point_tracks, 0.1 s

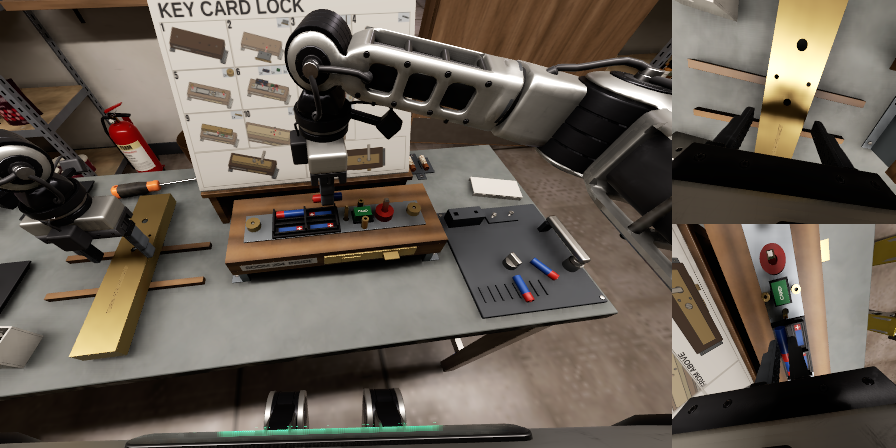R -15 -51 438, 0 61 80, 12 79 -60, 13. L -387 52 475, 0 61 80, 99 -10 8, 80. Base. Head -1 53. Camera 467, 0 -60 -80
0: (322.7, 128.2, 0.342)
1: (324.7, 185.6, 0.448)
2: (326.7, 199.8, 0.428)
10: (67.1, 208.3, 0.380)
11: (149.7, 248.6, 0.479)
12: (91.2, 254.5, 0.472)
base: (0.000, 0.000, 0.000)
head: (-0.022, 0.922)

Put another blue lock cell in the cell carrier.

0: (315.0, 139.4, 0.357)
1: (318.6, 194.8, 0.459)
2: (319.6, 203.3, 0.447)
10: (67.1, 208.3, 0.380)
11: (149.7, 248.6, 0.479)
12: (91.3, 254.5, 0.472)
